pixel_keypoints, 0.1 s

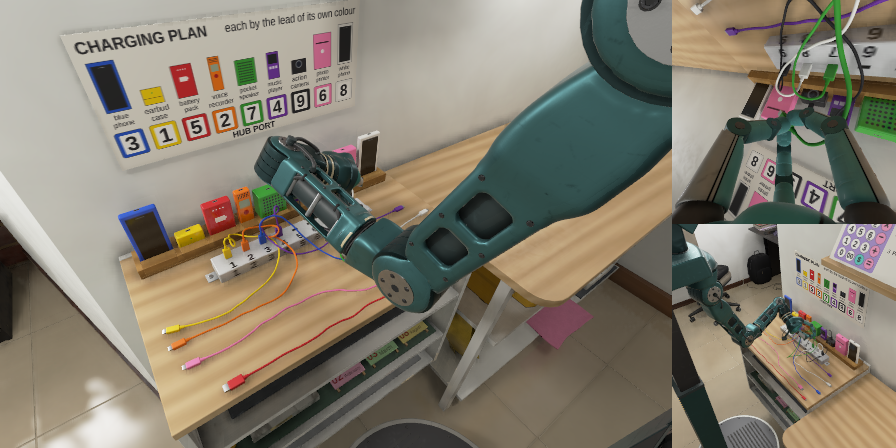R 9 -94 778, 12 -3 99, -99 -13 11, 1, tips 0 0 146, 11 6 151, -11 7 151. Base. Camera 592, 1 -74 -67

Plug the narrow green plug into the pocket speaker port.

R482418487492433493473425487t500512492i470482475m531483475
